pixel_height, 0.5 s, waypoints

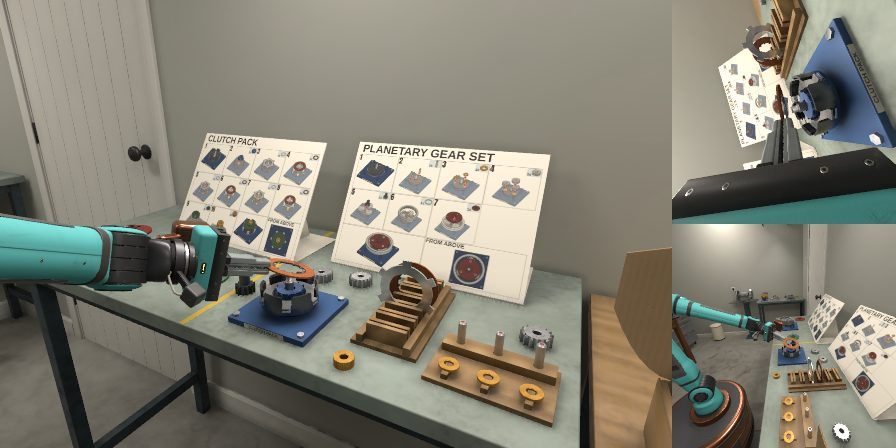R -130 300 656, 82 28 50, -24 96 -15, 3. Camera 406, 0 32 95, 100 1 0

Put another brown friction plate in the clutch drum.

R262277084501501498497
